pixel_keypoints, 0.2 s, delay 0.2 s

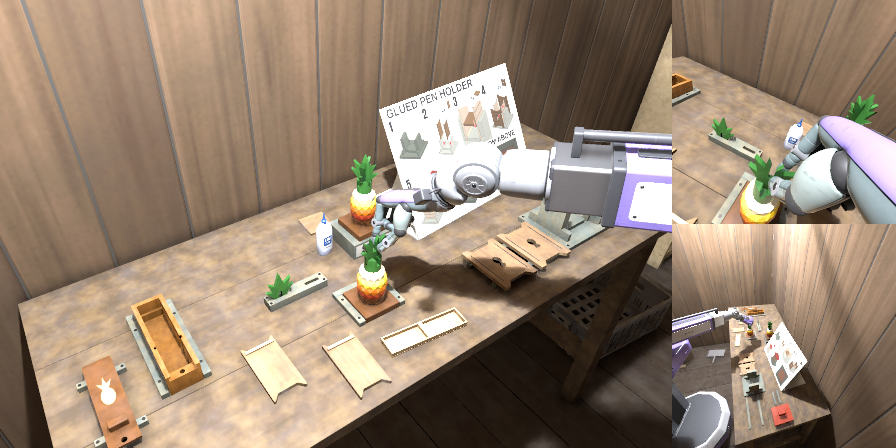R 81 35 937, -29 86 42, -58 -51 63, 0, tips 17 43 122, 16 63 122, 6 37 82, -8 28 65, -17 31 57. Base. Camera 756, -1 -79 -62

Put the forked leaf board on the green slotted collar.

R567439500548533498539522502t499488499i499509500m500499502r499501505l500500502
